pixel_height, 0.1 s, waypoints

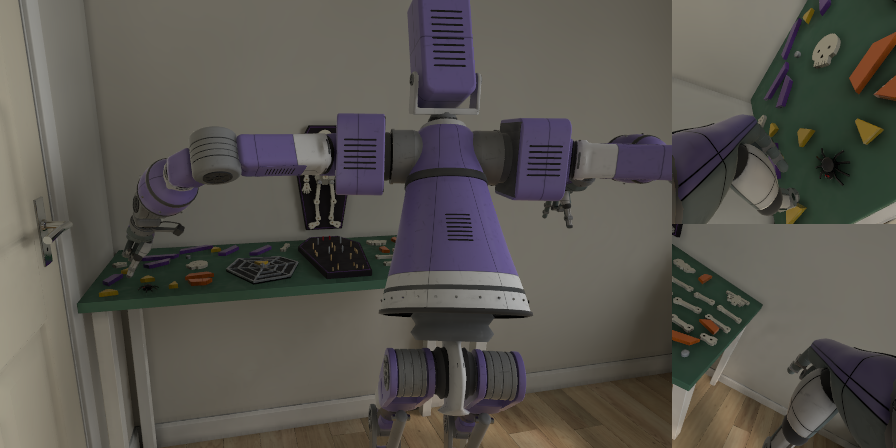R 656 307 1280, 0 100 0, -14 0 99, 72, tips 15 -12 123, 15 106 124, 6 44 74, -10 40 66. L -532 414 1101, -38 90 -21, 32 -9 -94, 12, tips 15 -27 124, 15 -66 125, 7 -43 74, -10 -41 66. Base. Camera 469, 0 25 97, 100 -1 0

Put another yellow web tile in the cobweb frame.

R555218162500500500499t500500500i501500500m500500500r500500500 L118271056499499506500t500499500i500500500m499500499r500500500 B500500500
